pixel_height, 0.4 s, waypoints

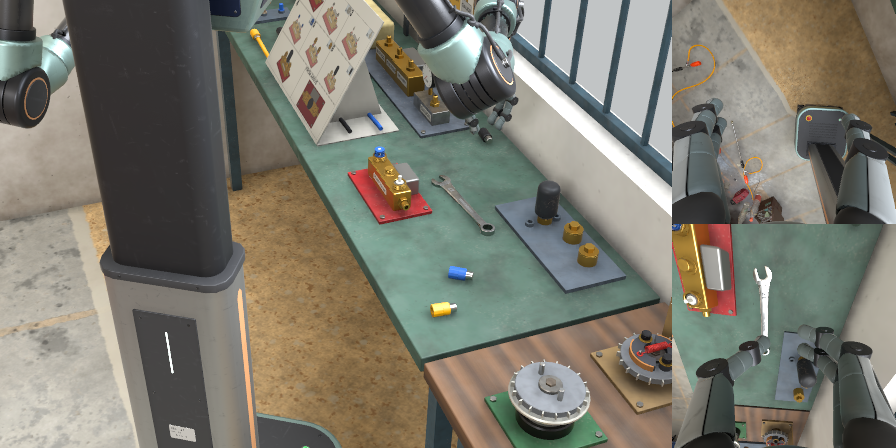R 271 878 1521, 0 100 -1, 88 0 48, 30, tips 0 -24 146, 12 23 147, -12 23 147. L -418 848 1617, -2 97 26, 96 8 -25, 126, tips 0 75 145, 12 -74 147, -12 -74 147. Base. Camera 1043, -1 59 81, 100 1 0

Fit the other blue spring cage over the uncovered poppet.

R529128163500428501499t500500500i500499500m500500500 L126087195 B500500500
